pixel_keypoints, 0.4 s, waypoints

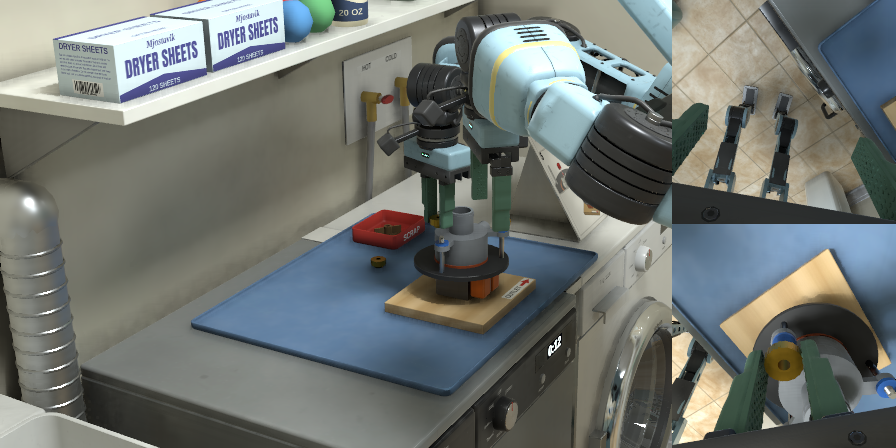R 161 -11 1757, 4 93 35, -58 -26 77, 27. L 196 -24 1427, 5 94 35, -10 -35 93, 110. Base. Camera 794, -5 -94 -35

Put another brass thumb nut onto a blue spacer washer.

R602388503606499509598494497 B500500500
